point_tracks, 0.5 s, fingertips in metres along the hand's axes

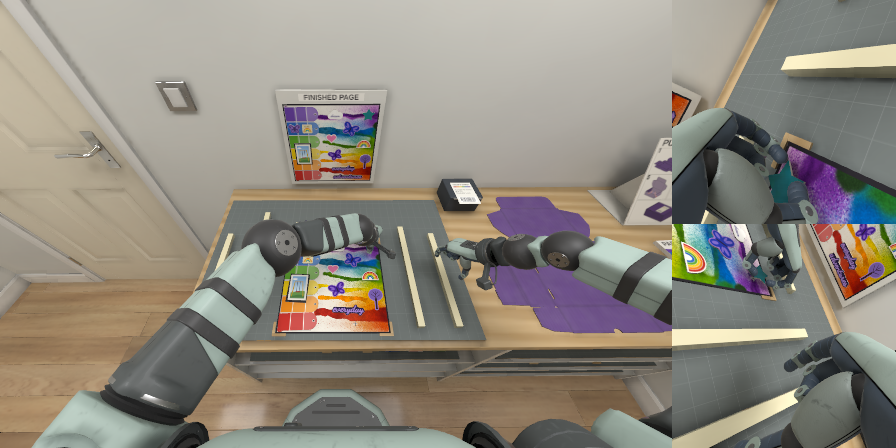R 312 113 663, 0 65 76, -55 -64 55, 48, tips 13 -2 104, 12 81 104, 5 37 62, -8 34 55. L 122 73 799, 1 65 76, -42 69 -59, 12, tips 14 -21 91, 14 -55 92, 5 -37 54, -8 -36 48. Base. Head 0 50. Camera 682, 0 -64 -77
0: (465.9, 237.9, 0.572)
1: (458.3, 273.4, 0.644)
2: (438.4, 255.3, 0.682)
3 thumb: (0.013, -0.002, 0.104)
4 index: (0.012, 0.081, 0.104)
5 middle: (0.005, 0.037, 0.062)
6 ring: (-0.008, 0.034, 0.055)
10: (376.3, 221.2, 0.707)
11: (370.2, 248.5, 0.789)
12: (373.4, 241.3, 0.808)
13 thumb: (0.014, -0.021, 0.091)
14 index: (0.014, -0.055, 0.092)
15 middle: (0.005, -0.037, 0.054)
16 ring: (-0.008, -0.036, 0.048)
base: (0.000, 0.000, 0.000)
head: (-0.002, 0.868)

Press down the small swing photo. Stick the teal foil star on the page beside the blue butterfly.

0: (466.0, 237.9, 0.572)
1: (458.4, 273.4, 0.644)
2: (438.4, 255.3, 0.682)
10: (375.2, 224.4, 0.718)
11: (370.0, 249.6, 0.803)
12: (372.1, 245.2, 0.815)
13 thumb: (0.014, -0.026, 0.089)
14 index: (0.015, -0.050, 0.090)
16 ring: (-0.008, -0.035, 0.048)
